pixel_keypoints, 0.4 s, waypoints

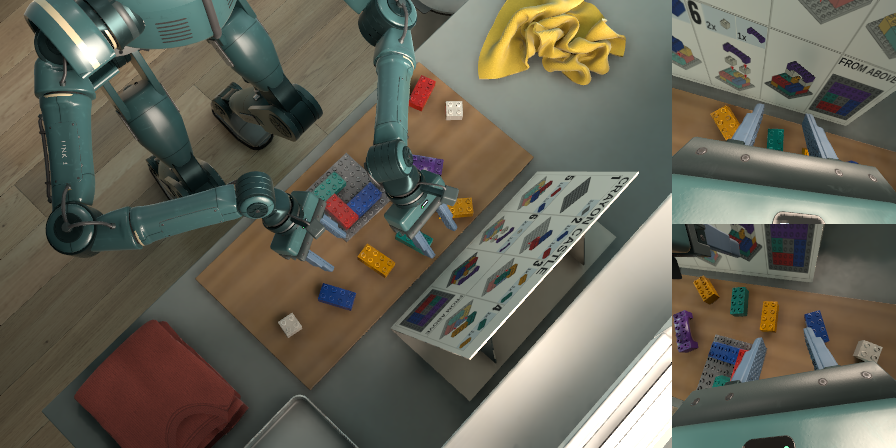R -7 45 1677, 59 44 67, -34 90 -29, 54. L 182 24 1675, 46 61 65, -63 74 -24, 54. Base. Camera 1711, -2 -31 -95

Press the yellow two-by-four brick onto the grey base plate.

R452629450496611460499676458 L518492516534576516560530515 B500500500
